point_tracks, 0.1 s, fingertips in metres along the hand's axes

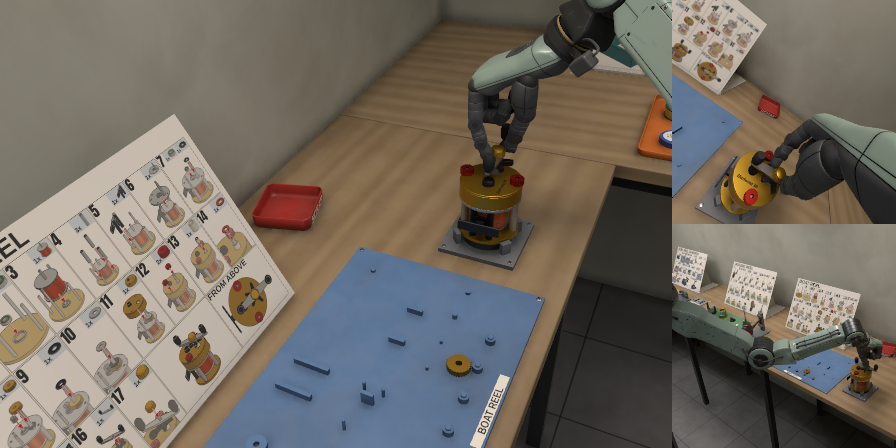R 233 -114 937, 6 80 60, -86 -27 44, 0, tips 4 43 148, 35 67 150, 9 54 84, -13 50 75. Base. Camera 635, -8 -80 -60
0: (505.1, 64.7, 0.864)
1: (503.7, 144.9, 0.932)
2: (490.2, 141.9, 0.941)
3 thumb: (0.004, 0.043, 0.148)
4 index: (0.035, 0.067, 0.150)
5 middle: (0.009, 0.054, 0.084)
6 ring: (-0.013, 0.050, 0.075)
base: (0.000, 0.000, 0.000)

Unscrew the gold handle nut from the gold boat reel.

0: (504.9, 65.3, 0.865)
1: (504.8, 145.7, 0.932)
2: (488.8, 142.2, 0.943)
3 thumb: (0.005, 0.038, 0.148)
4 index: (0.035, 0.072, 0.150)
